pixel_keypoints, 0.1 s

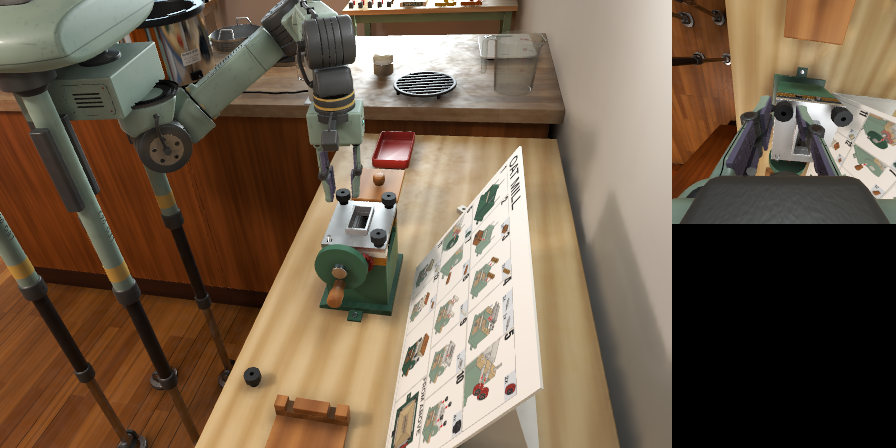R 11 -65 876, 9 80 60, 99 1 -15, 31. Base. Camera 645, -9 -80 -60

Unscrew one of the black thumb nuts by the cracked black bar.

R499348500492439507519447493
